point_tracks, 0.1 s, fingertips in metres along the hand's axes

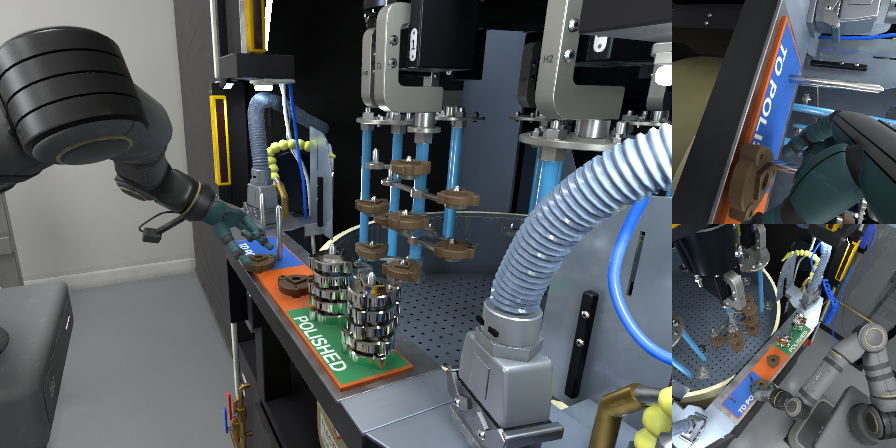R -135 47 741, 66 75 -1, 31 -27 91, 46, tips 13 -1 105, 13 79 106, 5 36 62. Base. Camera 1163, 1 -96 -29
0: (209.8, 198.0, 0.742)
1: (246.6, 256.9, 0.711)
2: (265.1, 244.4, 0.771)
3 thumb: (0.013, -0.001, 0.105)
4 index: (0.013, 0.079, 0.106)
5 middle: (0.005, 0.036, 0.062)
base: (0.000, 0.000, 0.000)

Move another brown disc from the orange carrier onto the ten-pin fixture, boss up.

0: (210.2, 206.0, 0.746)
1: (248.7, 263.7, 0.721)
2: (263.6, 253.0, 0.770)
3 thumb: (0.013, 0.010, 0.105)
4 index: (0.013, 0.071, 0.105)
